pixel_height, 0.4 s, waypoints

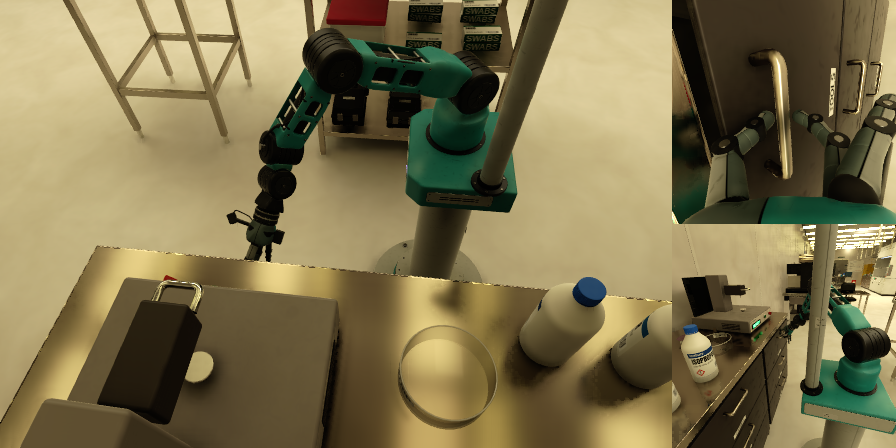R -255 924 552, -35 70 -62, 11 69 72, 17, tips 0 -17 122, 19 85 110, 0 15 123, -19 85 110. Camera 1103, -4 80 59, 100 5 0

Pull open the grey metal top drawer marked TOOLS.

R249267179500500500486t500508500i500502499m500492500r500502499
